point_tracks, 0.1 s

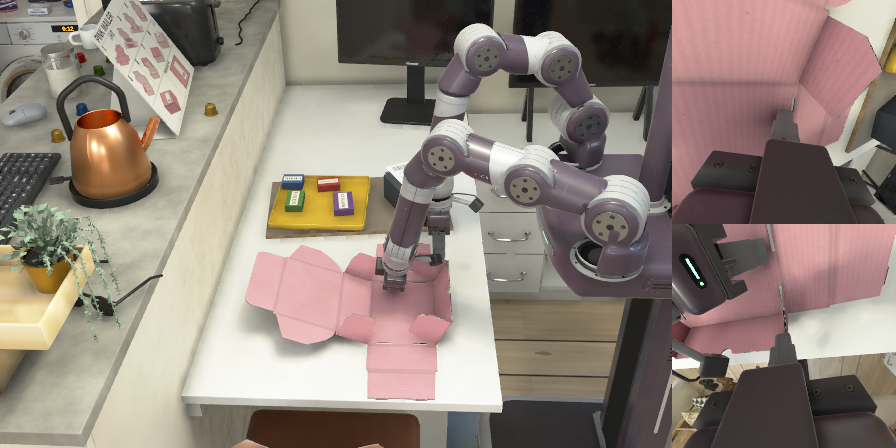R 242 67 1797, 8 88 47, 9 -48 87, 0. L 134 143 1830, -2 44 90, 11 -89 44, 0. Base. Camera 1164, -5 -83 -56
0: (437.2, 206.4, 1.740)
1: (438.1, 253.8, 1.789)
2: (437.9, 249.4, 1.806)
10: (395.7, 263.0, 1.722)
11: (391.4, 278.8, 1.834)
12: (390.7, 286.5, 1.826)
base: (0.000, 0.000, 0.000)

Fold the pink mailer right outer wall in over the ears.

0: (426.9, 208.8, 1.746)
1: (427.9, 256.2, 1.793)
2: (427.8, 251.8, 1.811)
10: (395.8, 264.6, 1.725)
11: (391.8, 280.4, 1.837)
12: (391.1, 288.2, 1.828)
